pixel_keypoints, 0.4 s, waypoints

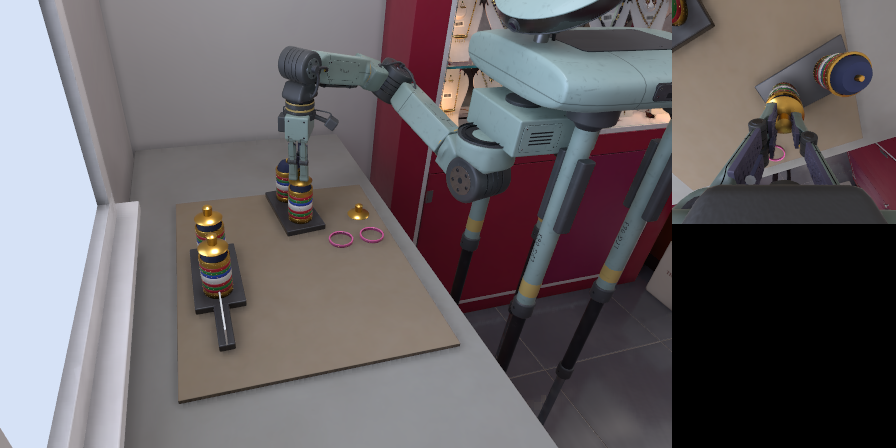R -85 -126 1122, -4 83 56, 13 -55 82, 17. Base. Camera 691, 4 -82 -56

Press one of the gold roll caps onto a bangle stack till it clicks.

R463348500461428494466412506 B499501500
